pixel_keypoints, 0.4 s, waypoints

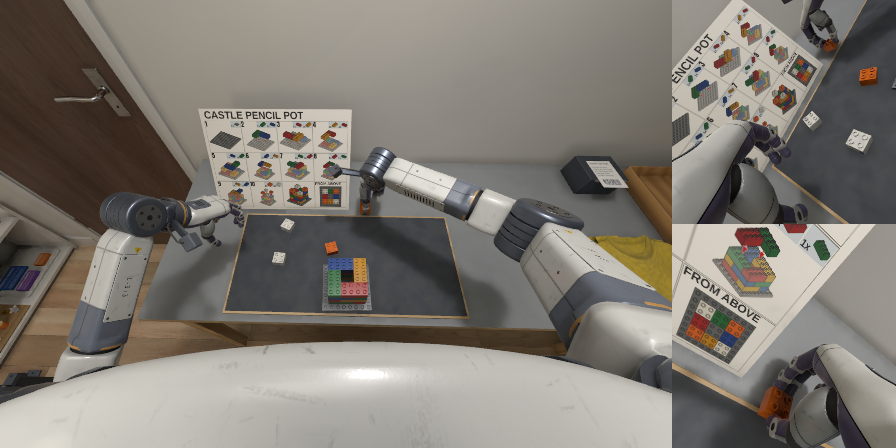R 91 -59 806, -1 73 68, 9 -68 73, 26, tips 15 26 124, 23 67 126, 6 68 125, -10 40 62, -21 40 56. L -269 19 645, 0 53 85, -55 71 -44, 54, tips 15 -12 125, 24 -81 125, 6 -81 125, -10 -40 66, -22 -39 60. Base. Head -1 58. Camera 697, 0 -53 -85

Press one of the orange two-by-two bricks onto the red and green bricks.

R531430384528490401528480391t502523492i498487496m500489496r500501495l500501496 L372467500380528496403493502t500500500i500499500m500500500l501500500 B500500500
